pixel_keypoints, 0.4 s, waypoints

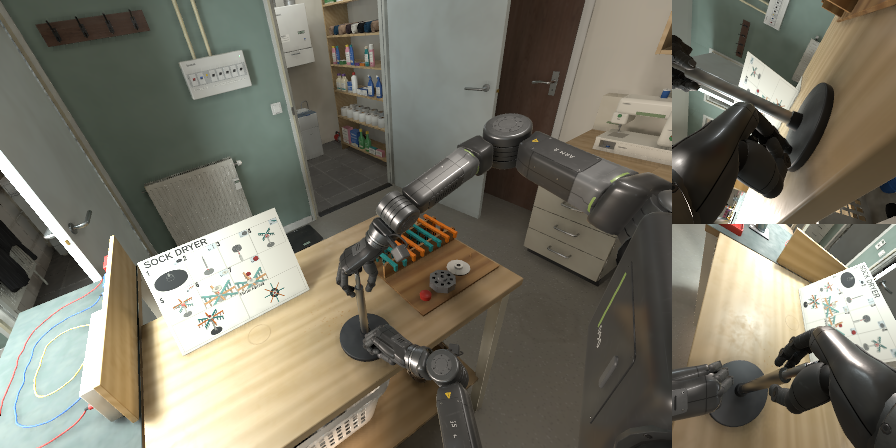R 59 158 754, 15 81 57, -99 17 3, 25, tips 16 27 124, 24 67 125, 6 67 126, -10 40 59, -22 40 54. L 93 332 810, -53 58 62, 44 81 -38, 0, tips 21 -44 80, 17 -51 125, 6 -43 75, -10 -40 66, -22 -38 60. Base. Camera 758, -15 -82 -56

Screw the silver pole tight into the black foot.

R517538501530585516514603484t500499500i500500500m500500500r500501505l501499505 L563665506536696504532685504t500500500i500500499m500500501r500500500l500500500 B500500500
